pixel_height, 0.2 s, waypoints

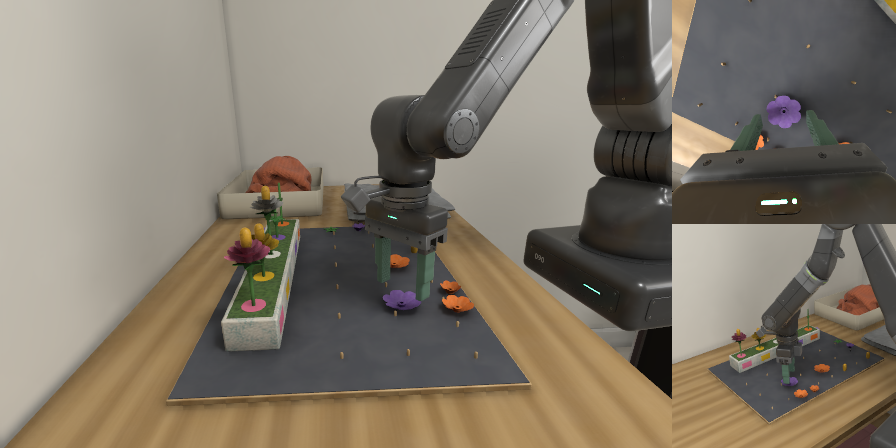R 91 259 478, 0 100 0, -64 0 77, 64. Camera 309, -1 33 95, 100 3 0

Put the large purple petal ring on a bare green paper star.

R401287040500500501500
